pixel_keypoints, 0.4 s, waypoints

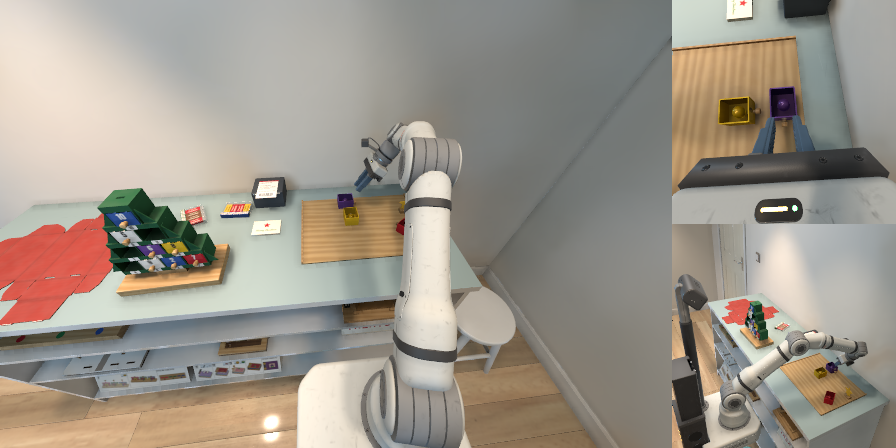R 87 -146 861, -56 64 53, -11 -69 72, 24. Base. Camera 584, 0 -72 -69

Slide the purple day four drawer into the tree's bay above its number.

R539430557521469555518459553 B500500500
